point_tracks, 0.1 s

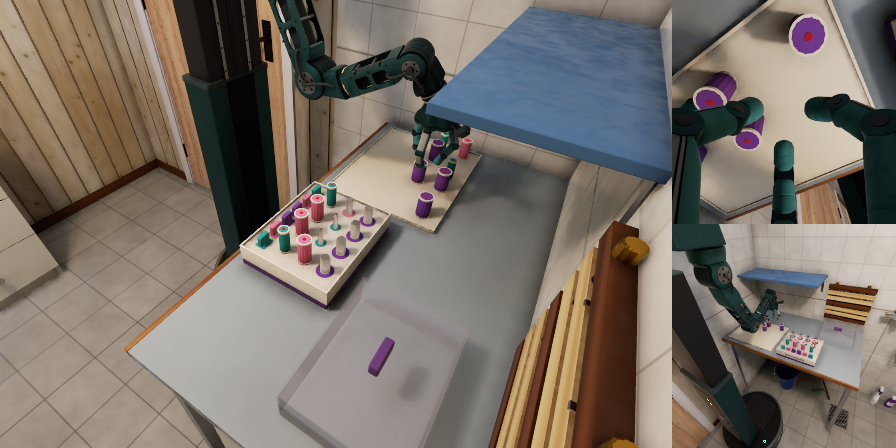R 224 -162 902, -5 73 68, -100 -9 3, 39, tips 0 -28 152, 24 14 152, -24 14 152. Base. Camera 1468, 4 -73 -68
0: (436.7, 112.2, 0.821)
1: (437.3, 158.7, 0.901)
2: (413.5, 156.7, 0.903)
3: (0.000, -0.028, 0.152)
4: (0.024, 0.014, 0.152)
5: (-0.024, 0.014, 0.152)
base: (0.000, 0.000, 0.000)

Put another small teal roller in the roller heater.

0: (452.0, 106.2, 0.857)
1: (451.5, 150.6, 0.940)
2: (428.9, 150.2, 0.937)
3: (0.000, -0.027, 0.152)
